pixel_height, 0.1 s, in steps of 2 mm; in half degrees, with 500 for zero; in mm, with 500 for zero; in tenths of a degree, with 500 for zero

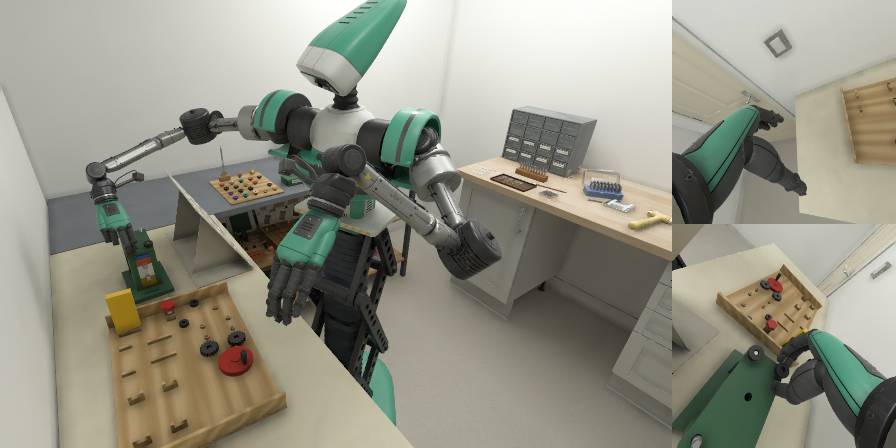R -592 601 938, 0 100 0, 62 0 -78, 29, tips 14 24 124, 23 68 125, 6 67 125, -10 42 57, -22 41 52. L -56 397 493, 0 100 0, 55 0 83, 96, tips 15 12 123, 21 -106 124, 4 -106 125, -13 -107 122, -28 -104 102. Base. Camera 1631, 1 48 88, 100 -2 0

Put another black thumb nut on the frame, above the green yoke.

R127246516500467500505t500500500i501502500m500505500r500498506l501499504 L297290617 B500500500
